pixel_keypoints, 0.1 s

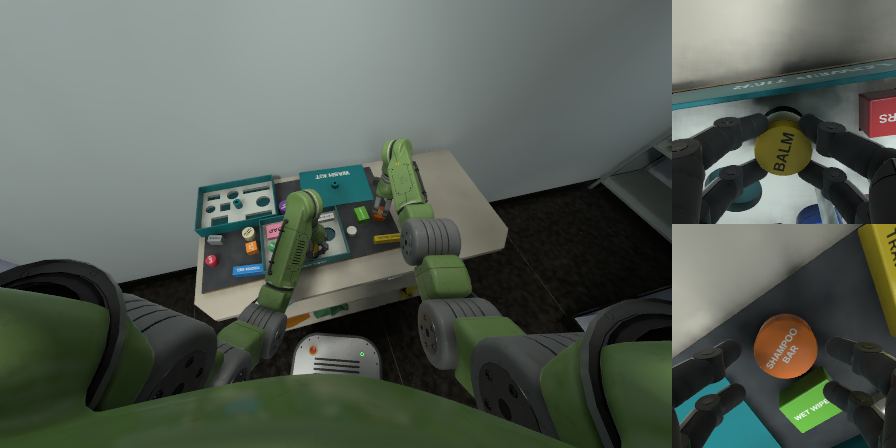R 179 -73 869, 0 52 85, -32 81 -50, 59, tips 18 -38 147, 18 38 146, -18 38 146, -18 -38 146. L -81 85 786, 0 52 85, -100 6 -3, 20, tips 19 17 146, 18 -19 146, -18 -19 146, -18 18 146. Base. Camera 788, 0 -52 -85

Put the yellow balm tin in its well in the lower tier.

R551439500547457503543484497t500500500i500501500m500500500r500500500 L473510502472535502480535501t499489495i501515495m501514495r501486495 B500500500
